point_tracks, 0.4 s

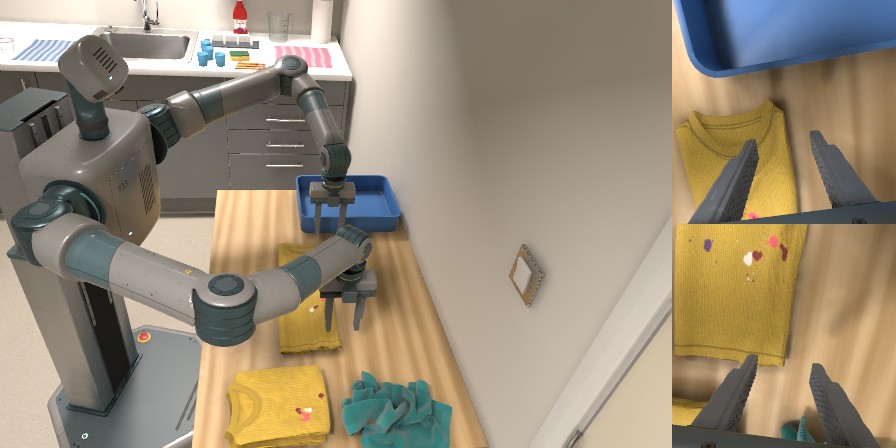R 16 249 1222, -8 79 60, 99 -1 14, 58. L -23 22 1515, -9 79 61, 99 0 14, 58. Base. Camera 1798, 8 -79 -61
0: (345.6, 289.1, 1.150)
1: (325.6, 324.2, 1.217)
2: (356.8, 323.0, 1.228)
10: (330.7, 197.9, 1.443)
11: (340.0, 230.0, 1.521)
12: (314.8, 230.0, 1.510)
base: (0.000, 0.000, 0.000)

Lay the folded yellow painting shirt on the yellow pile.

0: (342.9, 288.4, 1.150)
1: (323.2, 322.9, 1.218)
2: (354.6, 322.4, 1.227)
10: (331.0, 198.1, 1.441)
11: (340.1, 230.6, 1.518)
12: (314.8, 230.0, 1.508)
